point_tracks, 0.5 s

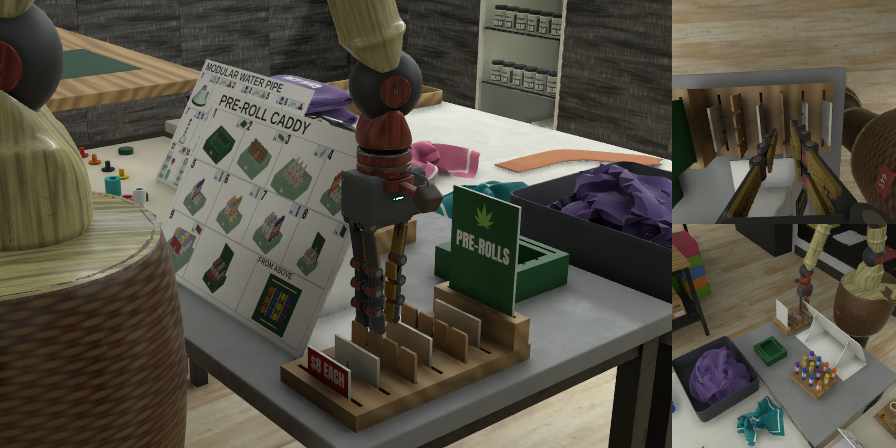R 55 104 1171, 0 94 34, -80 21 -57, 21. Base. Camera 598, 0 -94 -35
0: (382.0, 215.9, 1.130)
1: (392.9, 304.6, 1.183)
2: (367.2, 313.2, 1.160)
base: (0.000, 0.000, 0.000)

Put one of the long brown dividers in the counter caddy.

0: (385.1, 242.6, 1.141)
1: (389.0, 331.6, 1.187)
2: (376.6, 336.0, 1.176)
